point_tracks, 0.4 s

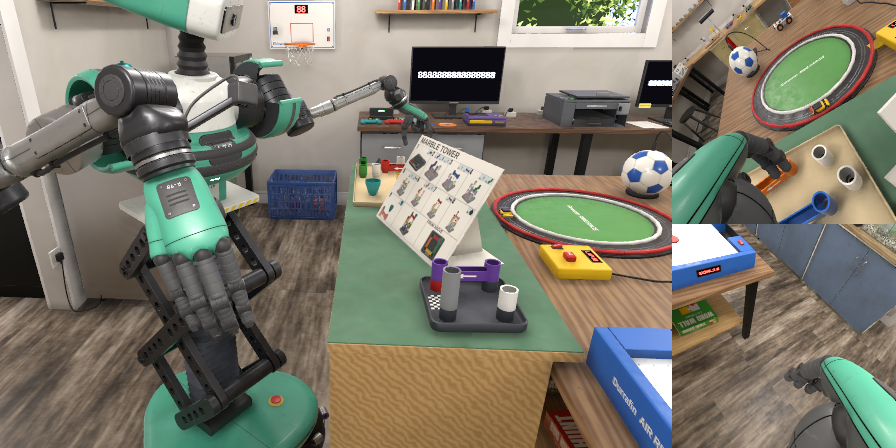R -120 66 530, 15 75 65, 37 56 -74, 96, tips 15 -12 123, 21 106 124, 4 106 125, -13 107 122, -28 104 102. L 276 -285 1619, 1 93 38, -100 4 -8, 56, tips 15 -11 124, 23 -82 126, 6 -82 125, -10 -40 66, -21 -39 59. Base. Camera 1338, 0 -92 -38
0: (191.4, 198.0, 0.453)
1: (219.3, 249.8, 0.573)
2: (239.8, 317.5, 0.488)
3: (0.015, -0.012, 0.123)
4: (0.021, 0.106, 0.124)
5: (0.004, 0.106, 0.125)
6: (-0.013, 0.107, 0.122)
7: (-0.028, 0.104, 0.102)
10: (417.0, 105.0, 1.574)
11: (404.2, 140.7, 1.617)
12: (425.8, 140.1, 1.622)
13: (0.015, -0.011, 0.124)
14: (0.023, -0.082, 0.126)
15: (0.006, -0.082, 0.125)
16: (-0.010, -0.040, 0.066)
17: (-0.021, -0.039, 0.059)
base: (0.000, 0.000, 0.000)

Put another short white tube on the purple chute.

0: (191.6, 198.2, 0.453)
1: (219.4, 250.0, 0.573)
2: (239.9, 317.7, 0.488)
10: (410.4, 125.5, 1.672)
11: (398.6, 158.7, 1.714)
12: (418.9, 158.0, 1.721)
15: (0.006, -0.083, 0.125)
17: (-0.021, -0.040, 0.059)
